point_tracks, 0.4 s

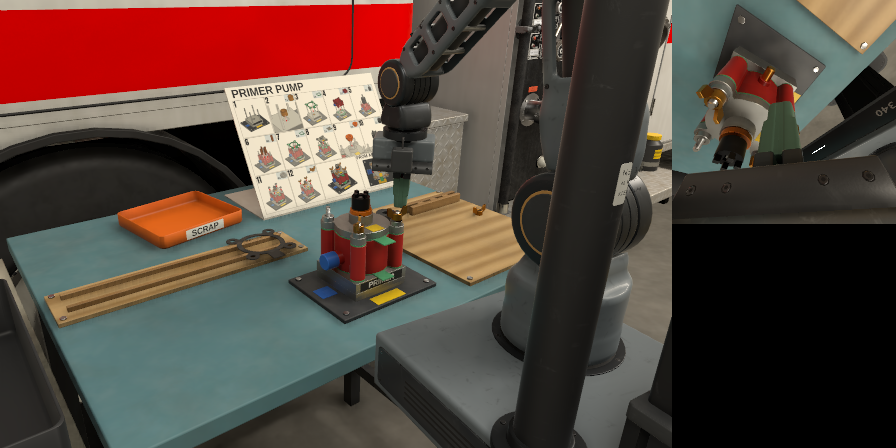R 108 -44 923, -1 92 40, 98 8 -16, 0. Base. Camera 466, 1 -92 -39
0: (404.4, 124.7, 0.876)
1: (394.0, 195.8, 0.925)
2: (406.1, 196.7, 0.922)
base: (0.000, 0.000, 0.000)

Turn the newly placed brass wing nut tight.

0: (409.7, 132.5, 0.832)
1: (398.8, 206.8, 0.881)
2: (411.5, 207.7, 0.877)
